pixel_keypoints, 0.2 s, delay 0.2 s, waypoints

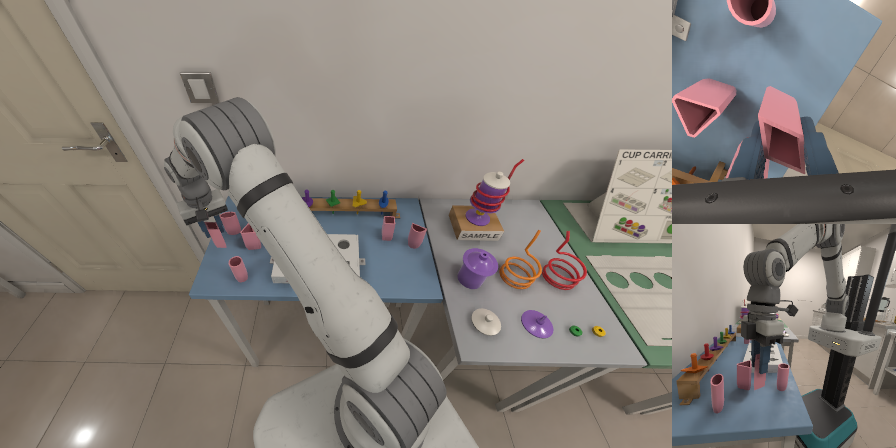R -355 19 852, 0 67 74, -86 38 -34, 28. Base. Head -25 48. Camera 768, 0 -68 -74

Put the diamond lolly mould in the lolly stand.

R390456444409503442396505458 B500500500 E501500
